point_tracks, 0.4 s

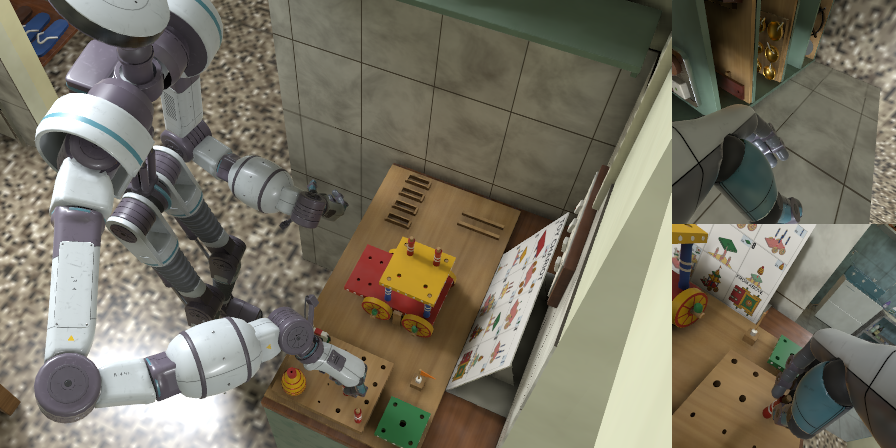R 22 366 1720, 3 54 84, 90 36 -26, 5, tips 22 43 152, 34 69 154, 8 69 154. L -39 -101 2292, -15 -59 79, -72 -48 -49, 56, tips 22 -19 153, 30 -96 155, 6 -96 154. Base. Camera 2585, -3 -54 -84
0: (343.6, 361.7, 1.619)
1: (339.7, 379.3, 1.723)
2: (349.6, 383.8, 1.717)
3: (0.022, 0.043, 0.152)
4: (0.034, 0.069, 0.154)
5: (0.008, 0.069, 0.154)
10: (327.6, 212.9, 2.197)
11: (313.0, 184.0, 2.273)
12: (331.2, 196.4, 2.311)
13: (0.022, -0.019, 0.153)
14: (0.030, -0.096, 0.155)
15: (0.006, -0.096, 0.154)
base: (0.000, 0.000, 0.000)

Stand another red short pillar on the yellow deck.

0: (346.0, 351.3, 1.588)
1: (342.9, 370.4, 1.691)
2: (350.9, 374.0, 1.686)
3: (0.023, 0.057, 0.148)
4: (0.032, 0.061, 0.152)
5: (0.008, 0.063, 0.151)
13: (0.022, -0.020, 0.153)
